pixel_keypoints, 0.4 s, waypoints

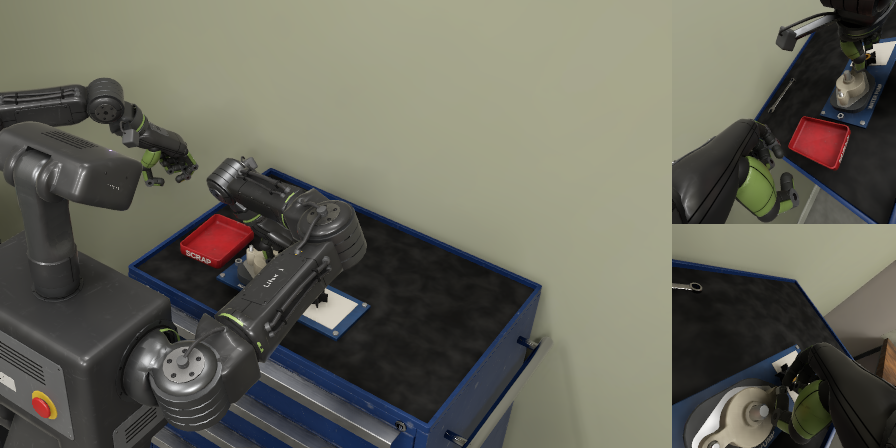R -91 82 1720, -5 81 59, 100 8 -3, 3, tips 17 34 106, 18 59 108, 6 43 74, -10 40 66, -21 39 59. L -325 -77 1777, -6 81 58, -91 20 -37, 11, tips 18 -29 106, 18 -65 108, 7 -44 74, -10 -40 66, -21 -39 59. Base. Camera 2111, 6 -80 -59

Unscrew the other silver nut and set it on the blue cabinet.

R454485501448563499456562502t501504498i501496498m500500497r500500497l500500498 L331361500325442499344438500t500500500i500500500m500500500r500499500l500500500 B500500500
